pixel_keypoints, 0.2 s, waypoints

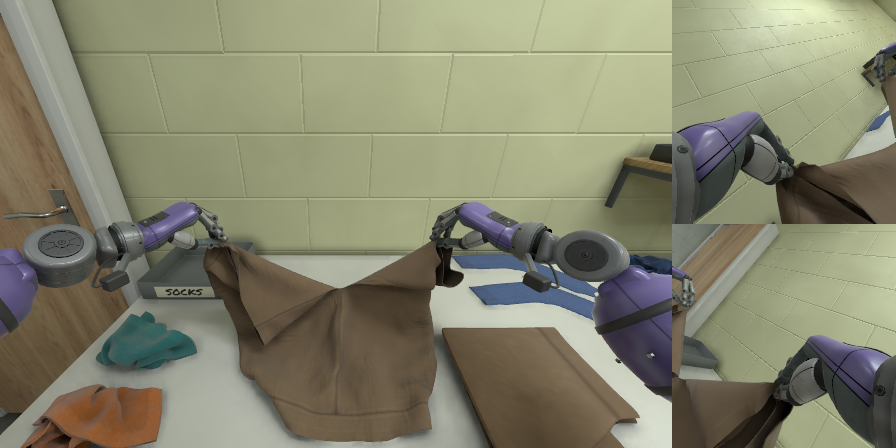R 211 30 528, -41 39 83, -40 -89 22, 0, tips 16 39 125, 22 53 126, 9 55 127, -12 47 121. L -239 30 531, 42 38 82, -40 89 -21, 0, tips 14 -38 125, 21 -50 126, 3 -49 127, -12 -47 122. Base. Head 0 25. Camera 1303, 0 -91 -42

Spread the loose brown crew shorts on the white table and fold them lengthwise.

R646493560599533549595521549t504542476i497475487m496485492r500500500 L336493558385533548390520548t507458477i497525487m503515492r500500500 B500500500 E500501
